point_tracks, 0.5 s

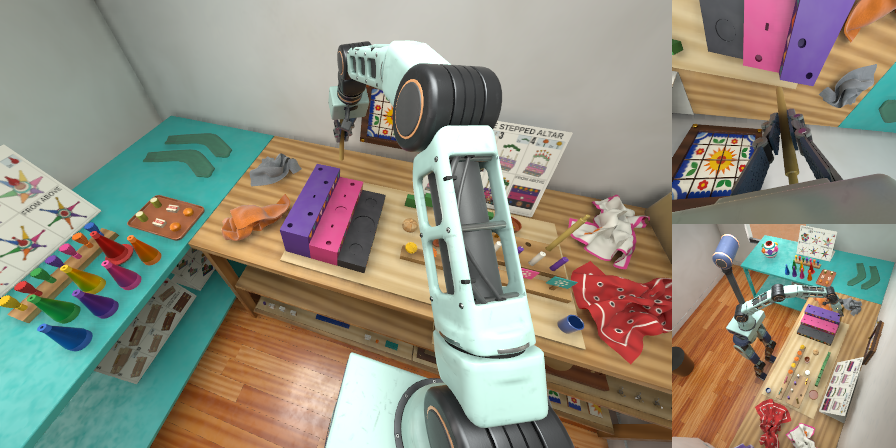R 20 -284 833, -8 24 97, -98 15 -12, 15. Base. Camera 751, 0 -62 -79
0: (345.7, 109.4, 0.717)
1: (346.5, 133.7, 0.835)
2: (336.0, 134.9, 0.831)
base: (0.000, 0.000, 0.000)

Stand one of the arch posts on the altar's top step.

0: (319.0, 117.6, 0.729)
1: (320.9, 140.8, 0.846)
2: (314.9, 141.6, 0.843)
